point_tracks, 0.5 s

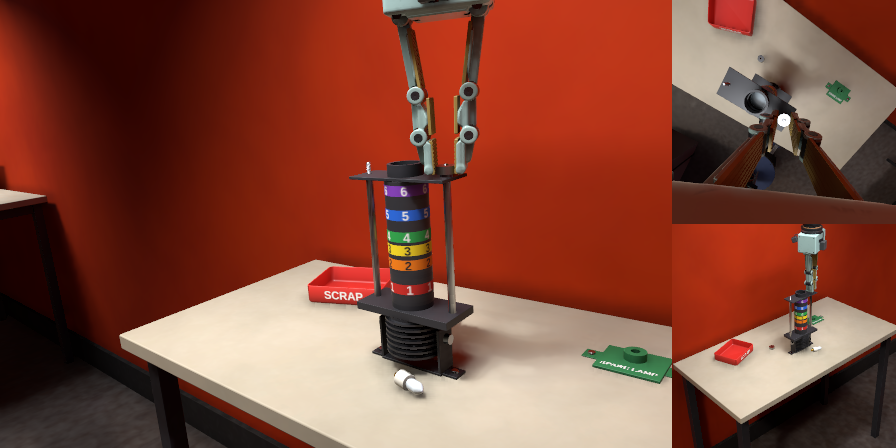R 134 -86 677, 8 97 22, 95 -1 -32, 23. Camera 378, -9 -97 -22
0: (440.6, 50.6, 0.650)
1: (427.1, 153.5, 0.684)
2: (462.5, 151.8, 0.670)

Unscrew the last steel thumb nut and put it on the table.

0: (440.1, 50.6, 0.650)
1: (437.9, 153.7, 0.672)
2: (450.6, 151.7, 0.681)
